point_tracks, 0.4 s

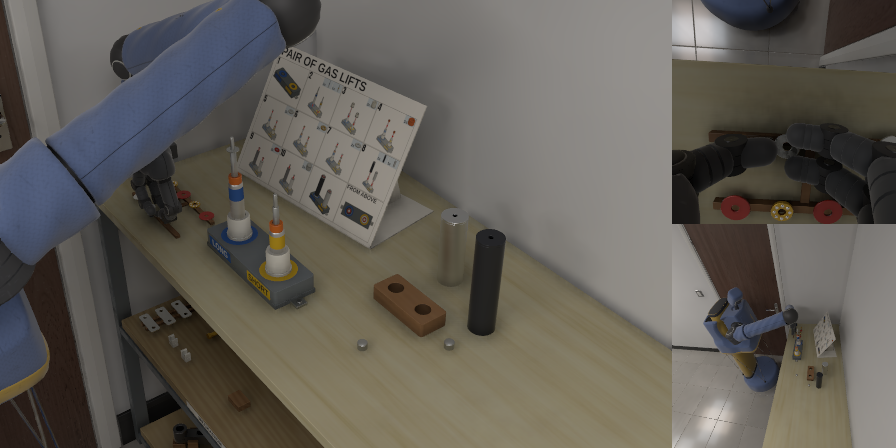R -361 -20 1952, 0 82 57, -59 -46 66, 6, tips 0 -17 158, 15 11 160, -15 12 160. Base. Camera 1114, 0 -82 -57
0: (153.5, 163.2, 1.884)
1: (162.5, 216.1, 1.944)
2: (156.6, 210.3, 1.961)
3: (0.000, -0.017, 0.158)
4: (0.015, 0.011, 0.160)
5: (-0.015, 0.012, 0.160)
base: (0.000, 0.000, 0.000)

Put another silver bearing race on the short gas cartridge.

0: (159.7, 154.7, 1.816)
1: (168.5, 209.5, 1.877)
2: (162.9, 204.1, 1.893)
3: (0.000, -0.016, 0.158)
5: (-0.015, 0.011, 0.160)
